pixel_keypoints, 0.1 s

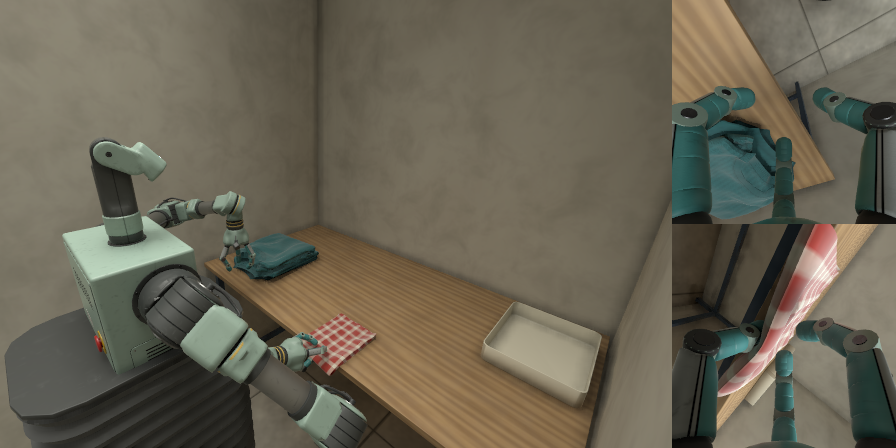R -58 389 977, 62 16 77, 30 -95 -4, 27, tips 0 -22 145, 19 10 145, -18 10 145. L -368 152 1188, -2 94 35, -68 24 -69, 60, tips 0 38 147, 33 -19 146, -32 -19 146. Base. Camera 1531, 2 -93 -36

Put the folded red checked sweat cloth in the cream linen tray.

R452695501478694500482677501t500500500i500500501m501499501 L400515500394563503411554497t500500499i500500500m500500500 B500500500
